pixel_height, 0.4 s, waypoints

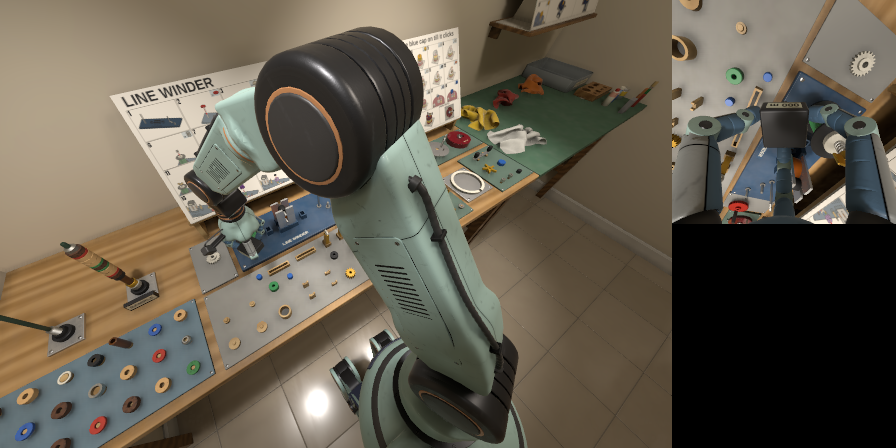R -238 557 340, -3 100 3, -51 -5 86, 53, tips 0 -36 146, 31 18 146, -27 16 145. Base. Camera 669, 0 80 60, 100 0 0

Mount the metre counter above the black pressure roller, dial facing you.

R263217140505442499485t500510498i489488496m508495497 B500500500
